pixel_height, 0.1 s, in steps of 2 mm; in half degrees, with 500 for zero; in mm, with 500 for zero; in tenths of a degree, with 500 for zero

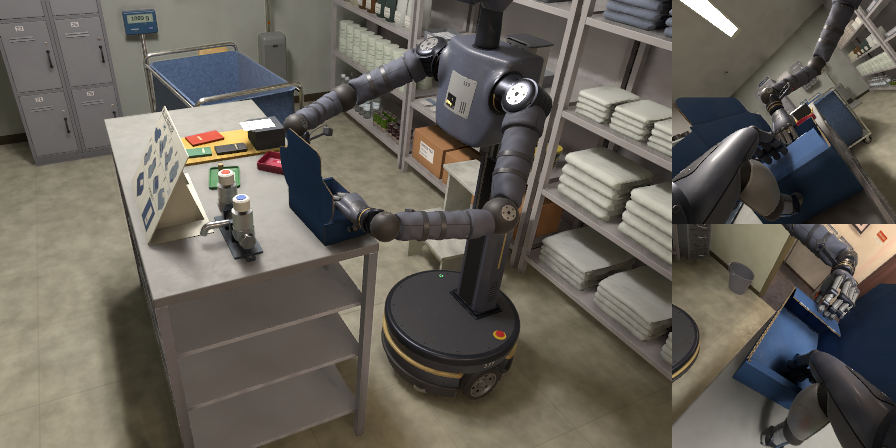R -57 877 1491, -4 100 7, 43 8 -90, 83, tips 15 -2 124, 21 96 125, 4 95 125, -13 96 121, -27 97 106. L 45 830 1307, -32 79 53, 40 62 -68, 58, tips 15 -11 124, 21 -84 126, 4 -83 125, -13 -83 122, -27 -86 109. Base. Camera 1748, 1 55 84, 100 -2 0

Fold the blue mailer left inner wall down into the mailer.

R311199431503500500506t500500500i500500500m499512500r500500500l500500500 L344217458500500500499t500500500i500501500m501500501l500500500 B500500500
